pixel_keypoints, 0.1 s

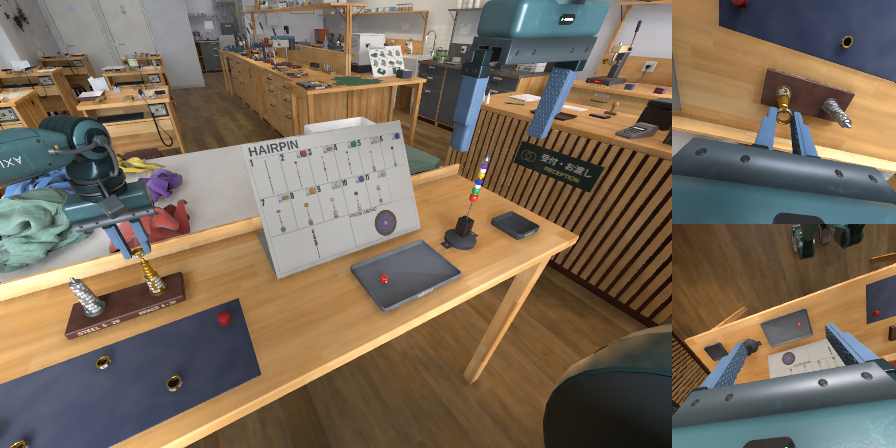R 195 -107 328, 0 81 59, -93 21 -29, 110. L -374 46 526, -1 81 59, -87 29 -41, 21. Base. Camera 476, 0 -81 -59

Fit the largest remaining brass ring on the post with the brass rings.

R709167500 L273457508292542510312535503 B500500500
